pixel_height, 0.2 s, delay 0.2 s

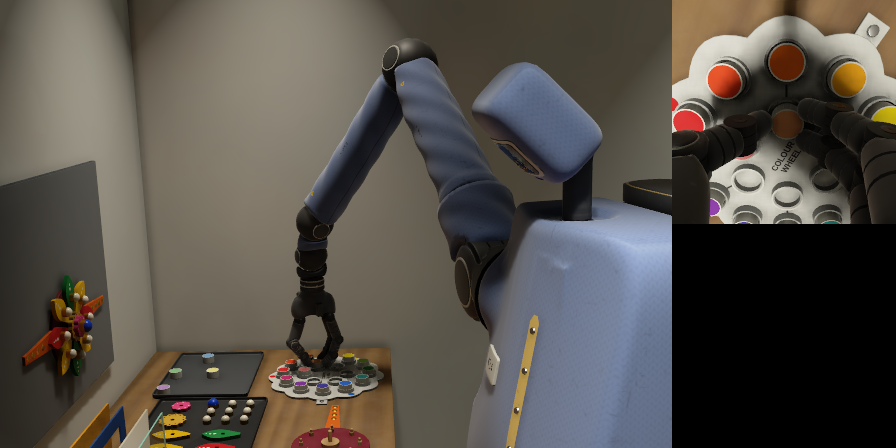R -76 672 1798, 0 100 1, 92 0 39, 20, tips 0 -22 176, 15 21 177, -15 21 177. Base. Camera 707, -1 18 98, 100 4 0

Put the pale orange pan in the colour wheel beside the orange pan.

R313353047500500500507t500496500i500504500m500504500 B500500500
